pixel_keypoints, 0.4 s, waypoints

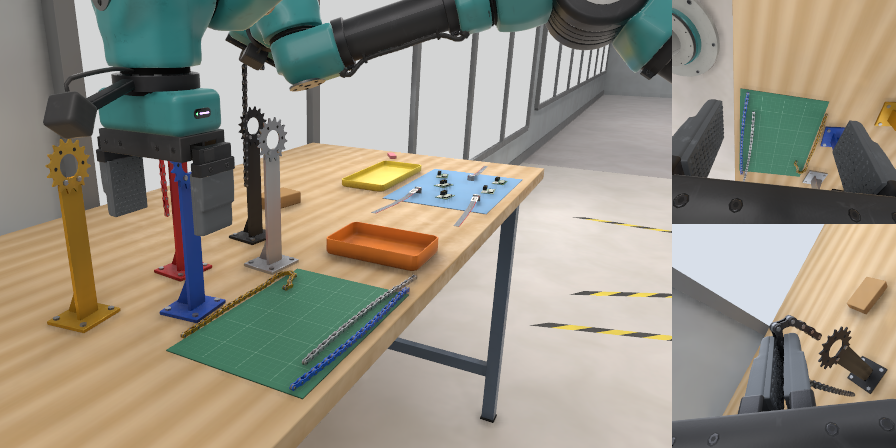R -138 -281 944, -38 6 92, 86 40 33, 5. L -149 -15 513, 0 95 31, -86 -16 48, 94. Camera 377, 1 -95 -32

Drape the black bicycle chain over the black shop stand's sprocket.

R420204500396238500407246499 L320266499
